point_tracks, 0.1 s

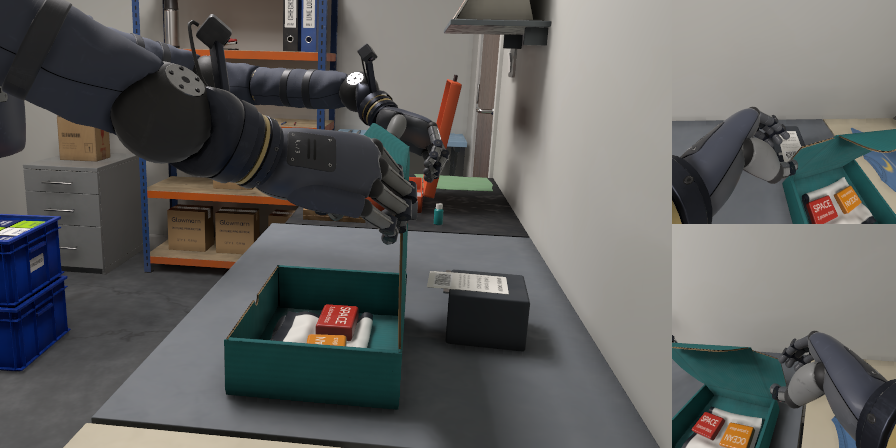R 24 -17 628, 25 46 85, 97 -12 -22, 35, tips 15 22 124, 21 72 125, 4 72 125, -13 73 121, -28 74 109. L 121 -96 1036, -12 75 -65, -99 -6 12, 35, tips 15 -22 125, 21 -72 125, 4 -72 125, -13 -73 122, -27 -75 109. Base. Camera 386, 3 -97 -24
0: (327.0, 133.1, 0.526)
1: (331.8, 208.9, 0.634)
2: (388.1, 201.6, 0.622)
3: (0.015, 0.022, 0.124)
4: (0.021, 0.072, 0.125)
5: (0.004, 0.072, 0.125)
6: (-0.013, 0.073, 0.121)
7: (-0.028, 0.074, 0.109)
10: (414.9, 113.2, 1.113)
11: (394.4, 161.4, 1.039)
12: (428.9, 162.9, 1.033)
13: (0.015, -0.022, 0.125)
14: (0.021, -0.072, 0.125)
15: (0.004, -0.072, 0.125)
16: (-0.013, -0.073, 0.122)
17: (-0.027, -0.075, 0.109)
base: (0.000, 0.000, 0.000)

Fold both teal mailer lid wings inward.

0: (375.9, 158.9, 0.514)
1: (357.4, 220.3, 0.627)
2: (416.0, 220.6, 0.618)
3: (0.016, 0.022, 0.124)
4: (0.021, 0.073, 0.125)
5: (0.004, 0.073, 0.125)
10: (415.3, 113.9, 1.114)
11: (394.5, 161.9, 1.040)
12: (429.5, 163.5, 1.033)
14: (0.021, -0.072, 0.126)
16: (-0.013, -0.074, 0.122)
